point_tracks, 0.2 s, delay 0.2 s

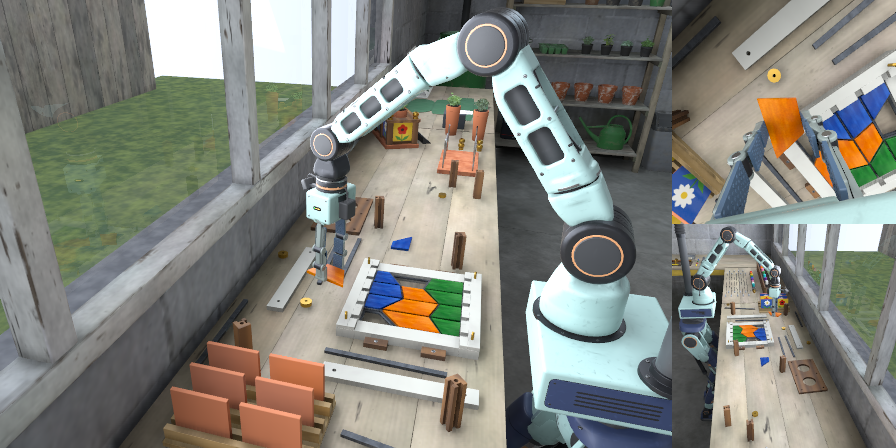R -13 90 1138, -2 90 43, 59 -34 73, 51. Base. Camera 708, 1 -90 -43
0: (330.1, 214.3, 1.086)
1: (319.4, 270.8, 1.112)
2: (338.7, 257.9, 1.164)
base: (0.000, 0.000, 0.000)

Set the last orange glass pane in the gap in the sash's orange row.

0: (351.0, 209.2, 1.110)
1: (335.3, 259.6, 1.156)
2: (364.0, 257.1, 1.168)
